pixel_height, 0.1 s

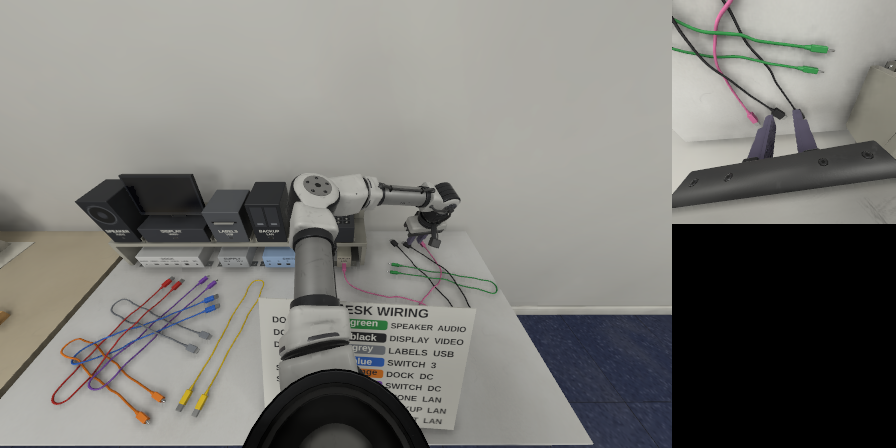R 271 567 526, -4 97 23, -99 0 -17, 25. Base. Head 0 43. Camera 673, 0 68 73, 100 0 0

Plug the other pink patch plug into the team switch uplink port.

R421231100501496500500
